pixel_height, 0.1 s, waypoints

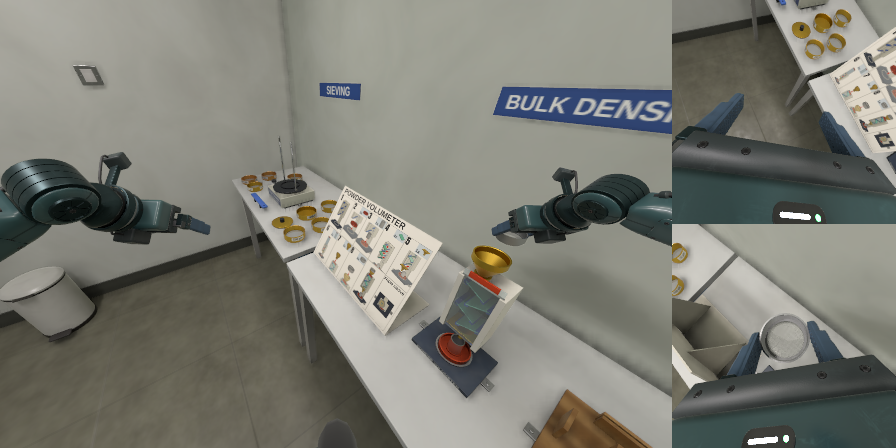R 429 310 448, 6 75 66, 100 -1 -8, 63. L -334 263 390, 1 72 70, 100 1 -2, 106. Base. Camera 606, 0 54 84, 100 0 0

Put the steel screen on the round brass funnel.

R517218364500501500490 L176227344500500500500 B500500500
